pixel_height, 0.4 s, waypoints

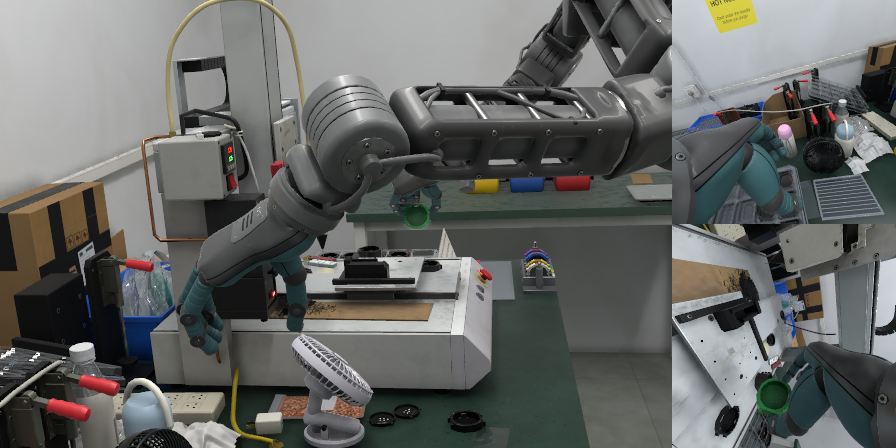R 134 363 1554, 10 74 66, -99 0 15, 34, tips 14 14 124, 16 80 125, 7 45 62, -10 43 55. L -96 261 704, 0 94 33, 100 0 1, 60, tips 15 -9 125, 21 -84 125, 5 -84 125, -13 -85 122. Base. Camera 629, -2 24 97, 100 7 0

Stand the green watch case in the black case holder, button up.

R387238237542504492484t502512499i501489499m500499501r500499501 L252321367500500500501t500500500i500500500m500500500r500500500 B500500500
